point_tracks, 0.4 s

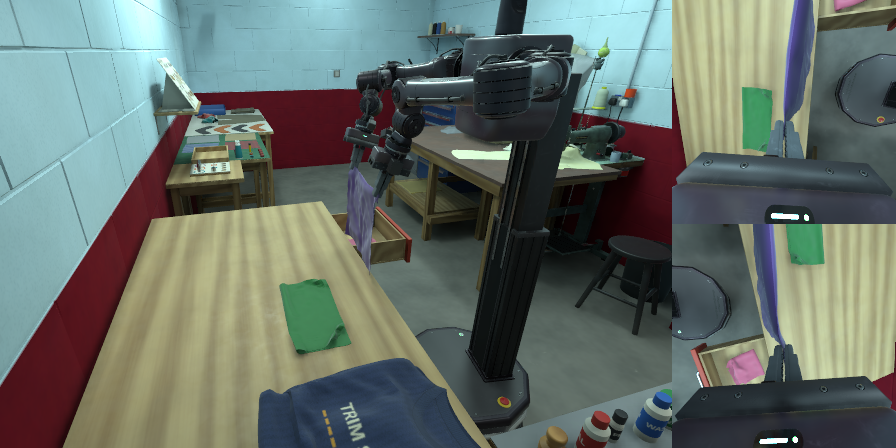R 62 -198 1283, -26 94 21, -94 -20 -28, 3. L 118 -89 1051, -33 83 45, 93 19 32, 3. Base. Camera 1463, 0 -91 -42
0: (362.7, 130.7, 1.257)
1: (355.9, 166.2, 1.286)
2: (349.8, 164.6, 1.280)
10: (393.7, 152.5, 0.997)
11: (380.3, 192.3, 1.055)
12: (373.1, 190.6, 1.047)
base: (0.000, 0.000, 0.000)

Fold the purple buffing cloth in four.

0: (358.0, 129.0, 1.287)
1: (352.6, 164.0, 1.314)
2: (346.1, 162.4, 1.304)
10: (399.4, 148.8, 1.036)
11: (386.5, 187.9, 1.092)
12: (379.1, 186.3, 1.081)
